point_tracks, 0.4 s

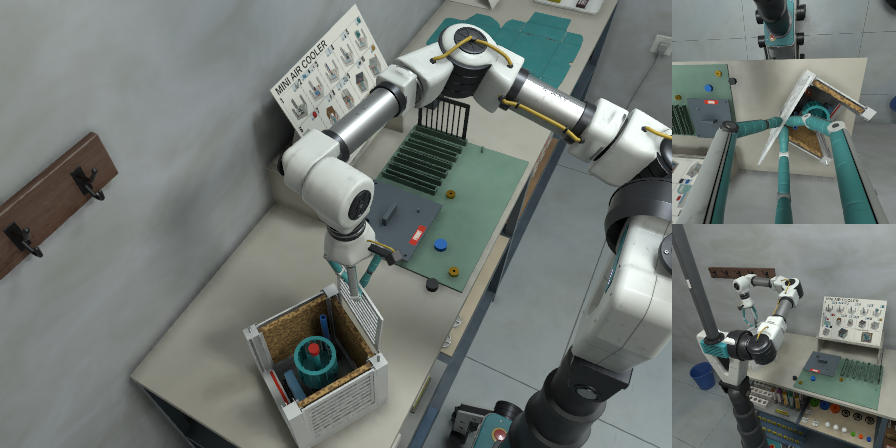R 40 113 1009, 12 54 83, -86 47 -18, 4, tips 0 -8 200, 8 4 199, -7 4 199. Base. Camera 1217, -7 -63 -78
0: (350.7, 252.2, 0.909)
1: (362.5, 281.3, 1.011)
2: (351.3, 287.7, 1.007)
3: (0.000, -0.008, 0.200)
4: (0.008, 0.004, 0.199)
5: (-0.007, 0.004, 0.199)
base: (0.000, 0.000, 0.000)

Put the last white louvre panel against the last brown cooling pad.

0: (344.5, 246.3, 0.916)
1: (357.2, 278.5, 1.015)
2: (347.9, 283.9, 1.011)
3: (0.000, 0.001, 0.197)
4: (0.005, -0.003, 0.197)
5: (-0.004, -0.003, 0.197)
